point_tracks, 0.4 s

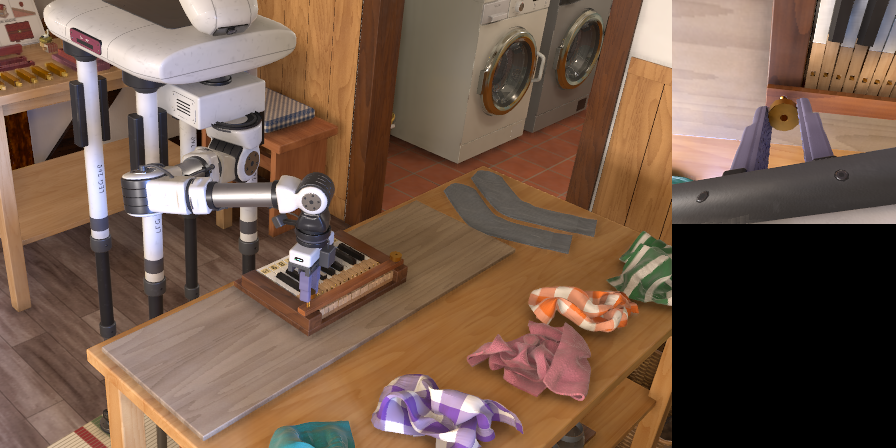R -54 136 1640, -7 86 50, 41 -43 80, 25. Base. Camera 1043, 7 -86 -50
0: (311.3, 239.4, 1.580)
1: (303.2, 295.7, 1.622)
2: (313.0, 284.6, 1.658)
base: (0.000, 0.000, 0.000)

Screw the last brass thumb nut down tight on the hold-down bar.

0: (310.9, 242.5, 1.583)
1: (303.9, 298.2, 1.626)
2: (311.5, 287.8, 1.659)
